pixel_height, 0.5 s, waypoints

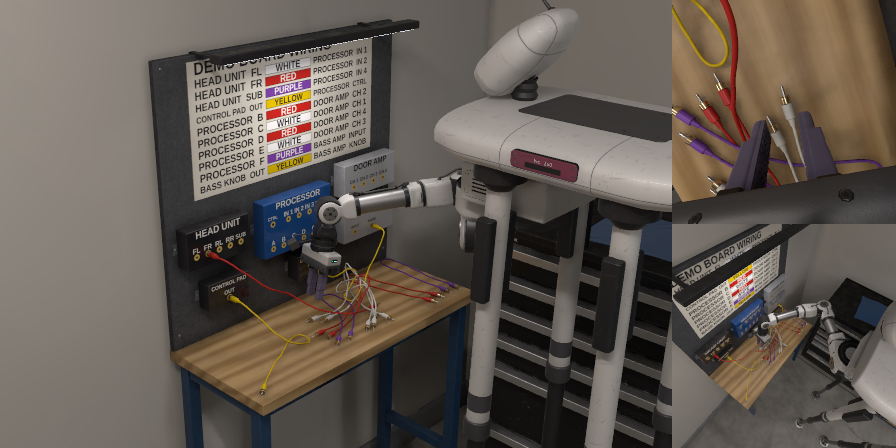R -52 1034 2076, -16 98 -13, -60 1 80, 26. Camera 1117, 0 38 93, 100 0 0

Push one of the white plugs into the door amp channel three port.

R313298064501500500500
